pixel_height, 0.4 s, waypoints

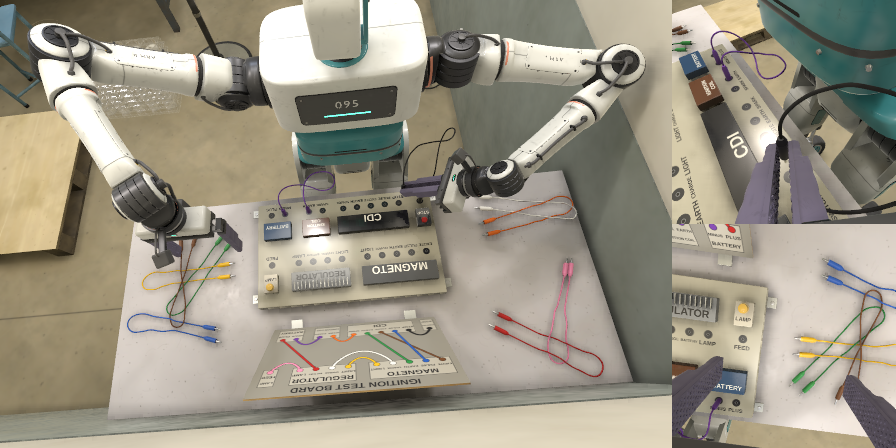R -349 757 249, 0 100 0, -100 0 -6, 128. L 112 889 439, -70 66 27, 35 0 94, 10. Base. Camera 1017, -8 93 36, 100 9 0

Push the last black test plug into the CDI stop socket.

R206247259 L403194089502499502490 B500500500
